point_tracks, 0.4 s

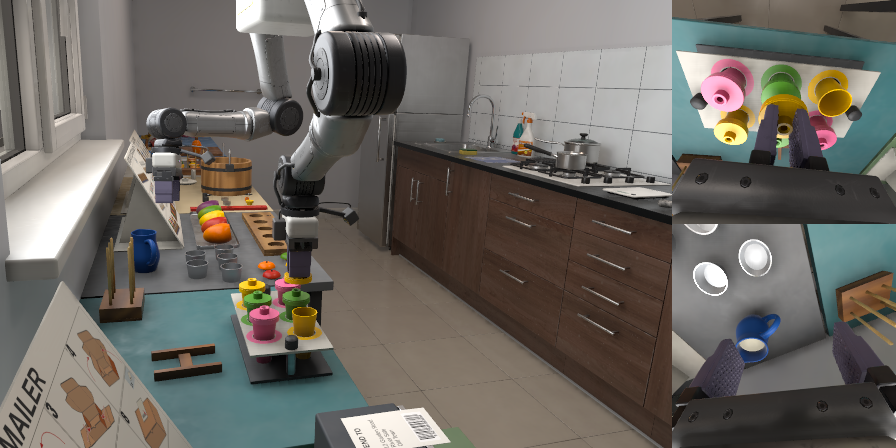R -402 -65 1349, -1 100 9, 13 9 -99, 94. L -69 81 1040, -4 97 24, 21 24 -95, 16. Base. Camera 1262, 4 -97 -24
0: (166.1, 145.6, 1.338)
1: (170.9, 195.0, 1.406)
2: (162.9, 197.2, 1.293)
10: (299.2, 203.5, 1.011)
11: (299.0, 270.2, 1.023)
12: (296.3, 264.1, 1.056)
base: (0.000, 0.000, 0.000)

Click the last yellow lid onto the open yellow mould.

0: (166.1, 145.5, 1.338)
1: (170.9, 195.0, 1.406)
2: (162.9, 197.2, 1.293)
10: (306.6, 214.4, 0.950)
11: (305.9, 284.4, 0.966)
12: (303.4, 278.9, 0.992)
